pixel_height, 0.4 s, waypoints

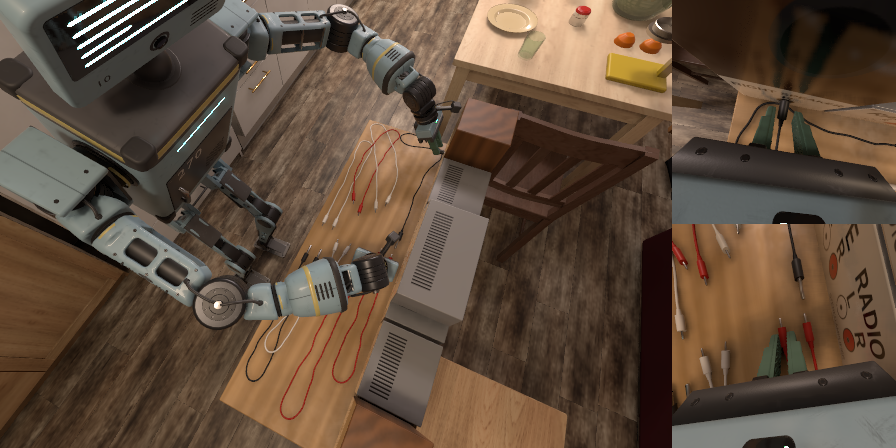R 100 822 292, 19 87 46, 92 1 -40, 10. L 318 792 666, 46 86 -21, -42 0 -91, 24. Base. Camera 844, -2 90 44, 100 2 0

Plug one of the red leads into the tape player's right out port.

R367272082499553500490 L423152085500551500497
